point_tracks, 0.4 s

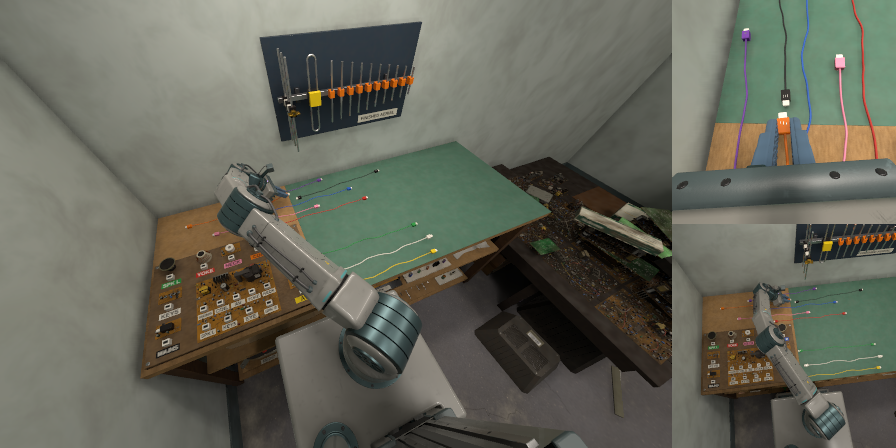R -229 -133 981, 55 17 82, 48 73 -48, 13. Base. Camera 746, 0 -62 -78
0: (260.4, 184.0, 0.883)
1: (281.4, 190.2, 0.989)
2: (284.2, 195.2, 0.973)
base: (0.000, 0.000, 0.000)

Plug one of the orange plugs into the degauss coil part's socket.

0: (260.9, 180.8, 0.826)
1: (280.9, 191.3, 0.934)
2: (281.7, 195.3, 0.926)
